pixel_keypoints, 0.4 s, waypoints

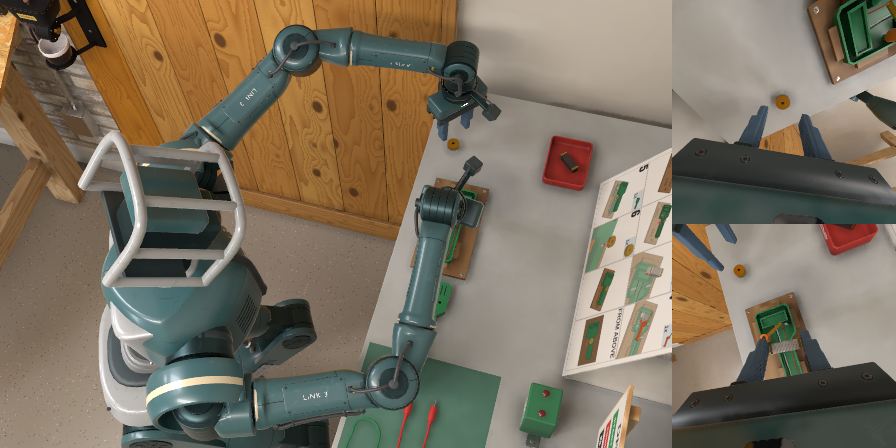R 234 -34 1637, 28 -3 96, 91 33 -26, 45. L 240 -195 1749, 6 48 88, -86 47 -20, 44. Base. Camera 1532, -8 -47 -88

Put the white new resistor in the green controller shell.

R615447532608441529635450532 L622301500605365500631344500 B500500500
